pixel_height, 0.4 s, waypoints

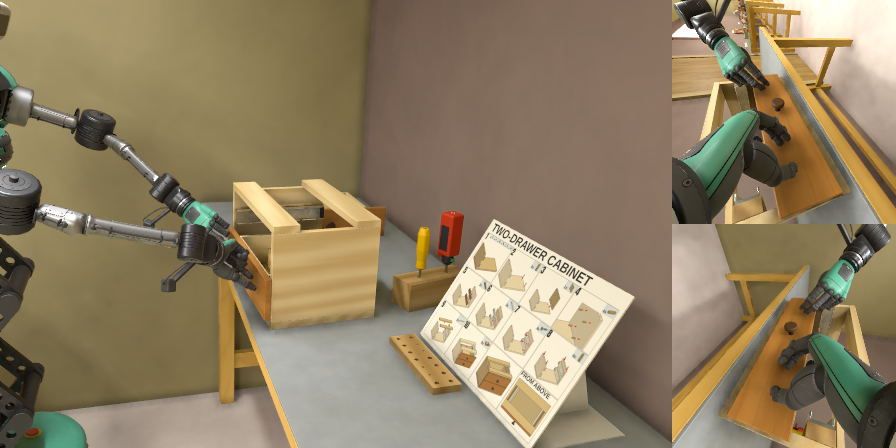R -170 558 1325, 71 65 27, -36 0 93, 34, tips 15 22 124, 24 72 125, 7 72 126, -10 40 66, -21 39 59. L -254 557 1547, 72 64 27, -35 0 93, 33, tips 15 -22 124, 23 -71 126, 6 -70 125, -10 -40 66, -22 -38 59. Base. Camera 646, 2 30 95, 100 -5 0

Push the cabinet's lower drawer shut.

R248281089501501499501t500500500i500500500m500500499r500500500l500500500 L227246089500500501501t500501500i500501500m500498500r500500499l500500500
